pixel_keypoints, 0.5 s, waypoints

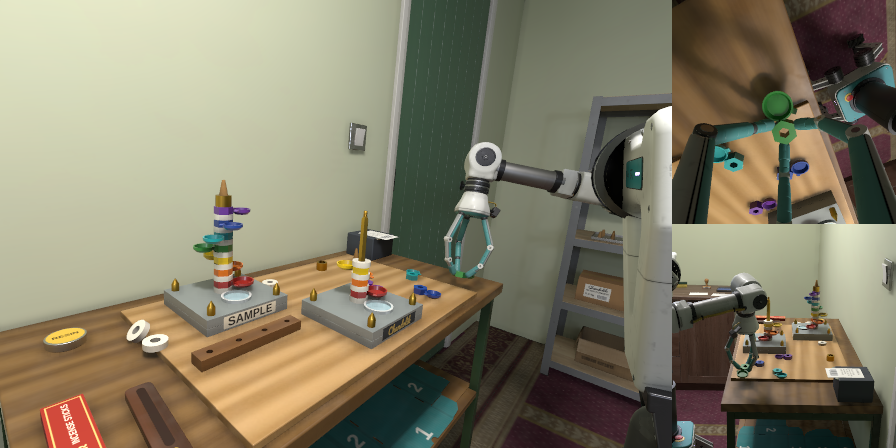R 315 120 865, -21 98 -1, -8 -2 -100, 27, tips 0 -20 199, 18 10 199, -17 10 199. Base. Camera 310, 7 -98 -18

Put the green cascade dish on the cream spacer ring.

R609451426601525417612527439t500510497i487493496m512492496 B500500500
